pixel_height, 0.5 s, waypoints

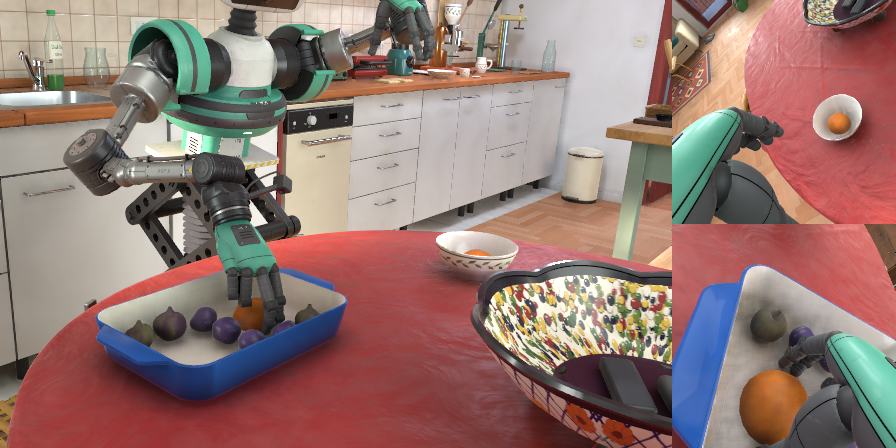R -98 424 937, 0 100 0, 54 0 -84, 79, tips 15 0 124, 24 93 125, 6 93 126, -10 40 66, -21 39 60. L 122 58 1393, 0 100 0, -77 0 64, 96, tips 15 12 123, 21 -106 124, 4 -106 125, -13 -107 122, -28 -104 102. Camera 444, 1 29 96, 100 -5 0

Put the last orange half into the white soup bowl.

R256313018500499500490t500505500i500495500m500495500r500500500l500500500 L396051386
